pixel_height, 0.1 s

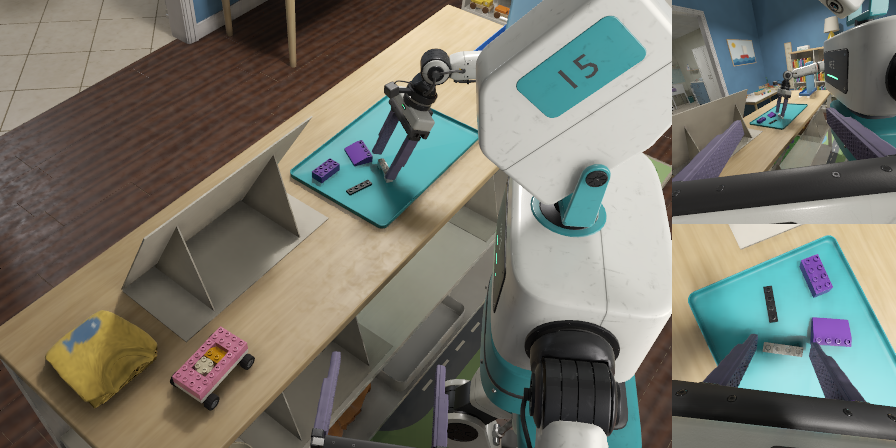R 118 1057 1189, -36 93 -11, -29 0 96, 80. L 72 796 479, 15 7 99, 99 0 -15, 128. Base. Camera 1099, 0 73 68, 100 0 0

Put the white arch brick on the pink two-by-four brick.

R384163033500500500500 L386370303500500500500 B500500500
